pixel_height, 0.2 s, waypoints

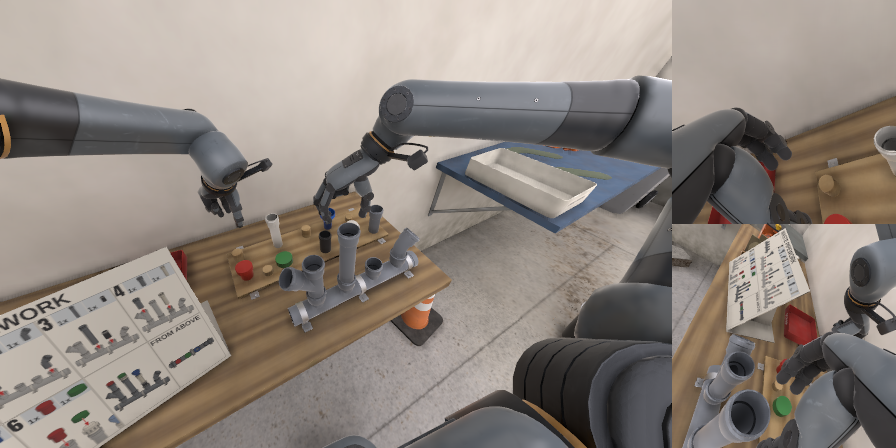R 18 311 387, 1 100 1, -99 1 -11, 58, tips 16 8 123, 27 82 124, 6 83 124, -13 40 62. L -273 379 463, -1 100 0, 75 1 -66, 56, tips 17 -11 124, 27 -83 125, 6 -83 125, -13 -40 66. Base. Head -19 41. Camera 613, 0 66 75, 100 0 0

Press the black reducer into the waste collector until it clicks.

R337209282500503500499t500502501i500500500m500500500r500501503 L235213229500508500499t500500500i500500500m500500500r500500500 B500500500
